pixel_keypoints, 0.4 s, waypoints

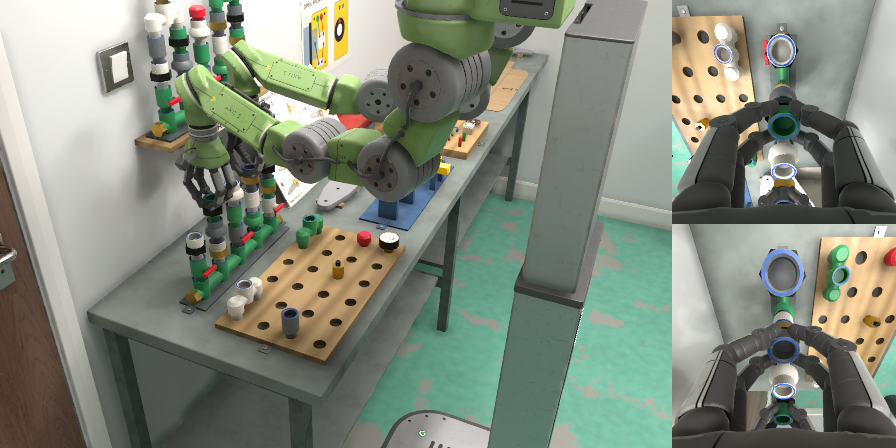R -201 -129 1534, 0 86 51, 91 21 -35, 6, tips 19 -10 145, 18 12 146, -18 14 146, -18 -14 146. L -270 -52 1422, 0 85 53, -88 -25 40, 9, tips 19 12 145, 18 -13 145, -18 -14 145, -18 14 145. Base. Camera 904, 0 -85 -53

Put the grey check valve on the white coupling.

R412345500411416499417418501t499514493i500477488m500477488r500526487 L372403508374475506381478508t499487493i501522490m501523489r500476488 B500500500
